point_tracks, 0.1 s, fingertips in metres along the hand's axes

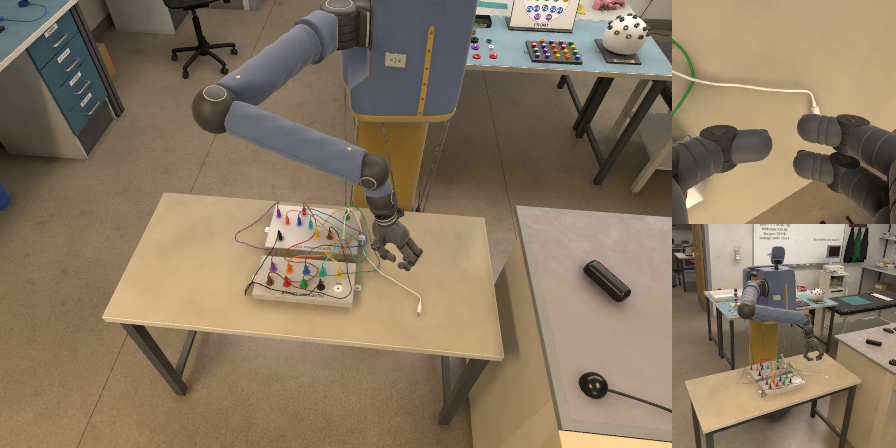R 190 115 1338, 28 70 65, 79 22 -57, 16, tips 0 -20 159, 15 19 160, -15 18 160. Base. Camera 1249, 0 -64 -77
0: (389.9, 233.6, 1.259)
1: (392.5, 259.3, 1.348)
2: (402.9, 262.6, 1.328)
3 thumb: (0.000, -0.020, 0.159)
4 index: (0.015, 0.019, 0.160)
5 middle: (-0.015, 0.018, 0.160)
base: (0.000, 0.000, 0.000)

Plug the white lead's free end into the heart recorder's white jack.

0: (405.3, 240.4, 1.250)
1: (400.5, 266.9, 1.338)
2: (412.1, 269.9, 1.324)
3 thumb: (0.000, -0.021, 0.158)
